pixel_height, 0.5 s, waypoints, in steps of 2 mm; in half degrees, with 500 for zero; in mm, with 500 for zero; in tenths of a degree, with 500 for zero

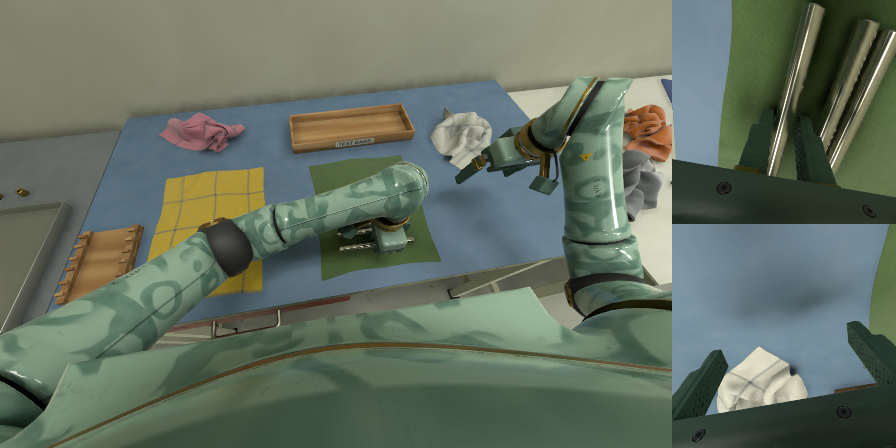R 346 405 348, -4 97 26, -98 1 -17, 110. L 98 489 211, 0 100 0, -16 0 99, 20. Base. Camera 1365, 0 88 47, 100 0 0

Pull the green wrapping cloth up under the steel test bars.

R484173480 L377241441 B500500500
